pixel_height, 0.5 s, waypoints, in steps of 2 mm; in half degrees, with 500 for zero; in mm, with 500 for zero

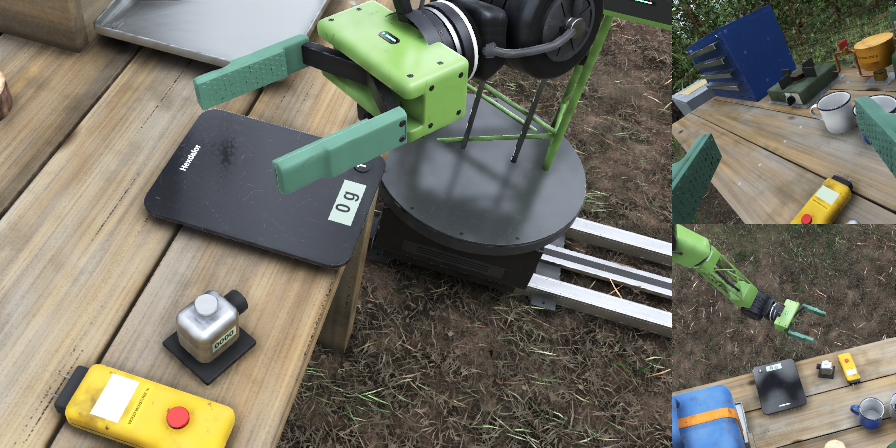R -29 332 364, -83 7 -55, -53 16 83, 103. Camera 1433, 6 76 65, 100 -8 0

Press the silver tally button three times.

R247159534516500482422
